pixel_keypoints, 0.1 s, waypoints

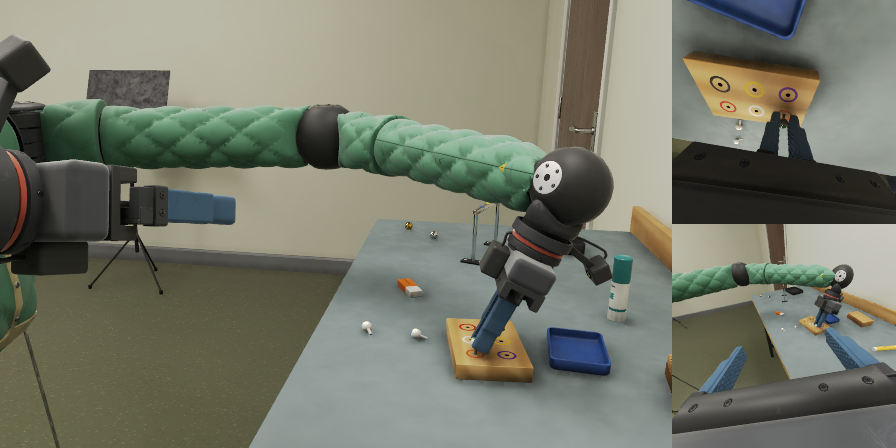R -137 -9 481, 51 3 86, 86 -1 -51, 110. L 179 139 746, -40 87 29, -17 23 -96, 12. Camera 359, 0 -97 -25

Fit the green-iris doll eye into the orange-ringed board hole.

R180467499271483500389478499 L692548501646681504644666499
